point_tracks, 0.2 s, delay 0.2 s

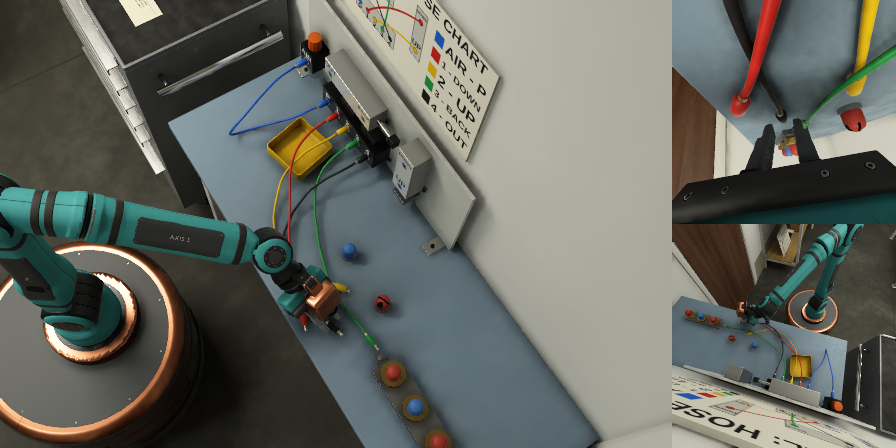R -15 215 1608, 56 71 43, 66 -69 30, 26. Camera 1600, 2 -39 -92
0: (296.9, 283.0, 1.557)
1: (321.2, 327.2, 1.602)
2: (335.0, 312.0, 1.615)

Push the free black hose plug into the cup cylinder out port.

0: (299.3, 287.5, 1.571)
1: (323.5, 331.3, 1.614)
2: (337.2, 316.2, 1.628)
